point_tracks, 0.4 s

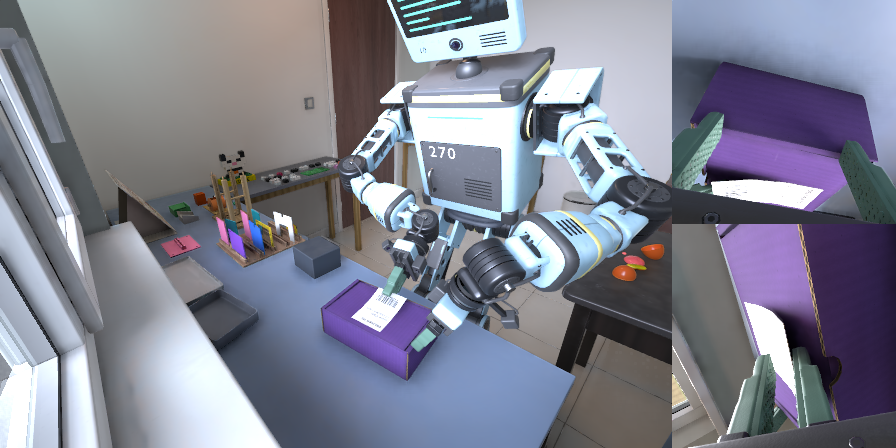R 127 164 729, -52 76 -39, 39 62 68, 15. L 191 215 629, -29 70 65, -64 36 -68, 91. Base. Camera 552, -7 -91 -41
0: (410.2, 252.0, 0.776)
1: (386.6, 288.7, 0.717)
2: (390.6, 295.6, 0.741)
10: (461.2, 295.5, 0.551)
11: (416.1, 344.9, 0.591)
12: (439.4, 312.6, 0.667)
base: (0.000, 0.000, 0.000)

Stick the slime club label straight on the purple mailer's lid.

0: (413.2, 242.9, 0.780)
1: (391.0, 281.0, 0.727)
2: (395.4, 287.2, 0.752)
10: (460.4, 300.5, 0.557)
11: (416.6, 349.6, 0.597)
12: (439.6, 317.3, 0.672)
